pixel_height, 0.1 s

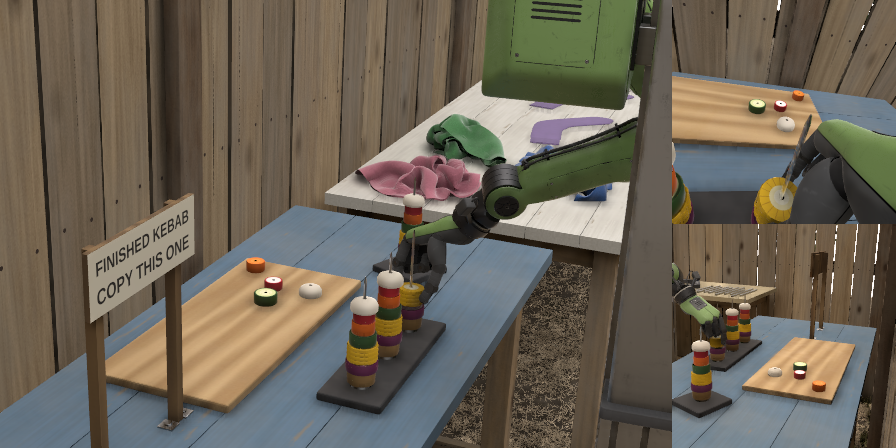R 146 720 1648, -25 94 -23, -68 0 73, 25, tips 15 19 124, 15 74 126, 7 45 63, -10 43 56. Base. Camera 802, 1 35 94, 100 -3 0

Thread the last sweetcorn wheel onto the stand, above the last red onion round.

R411291077500500500502t500498500i500502500r500500500 B500500500
